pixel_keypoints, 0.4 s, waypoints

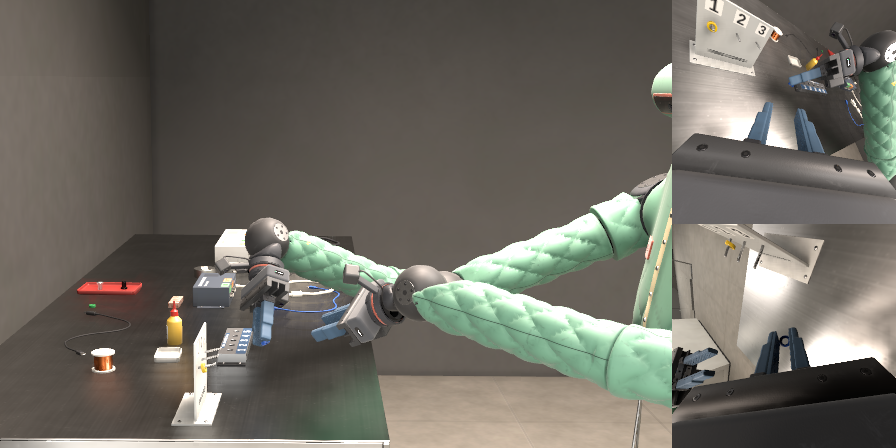R -135 205 1667, -1 83 -56, -53 47 71, 15. L -18 174 1552, -72 32 61, 40 -54 75, 32. Camera 555, 1 -99 -15

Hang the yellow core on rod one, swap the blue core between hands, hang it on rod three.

R443580497452651492448660485 L552660519509660523492681524
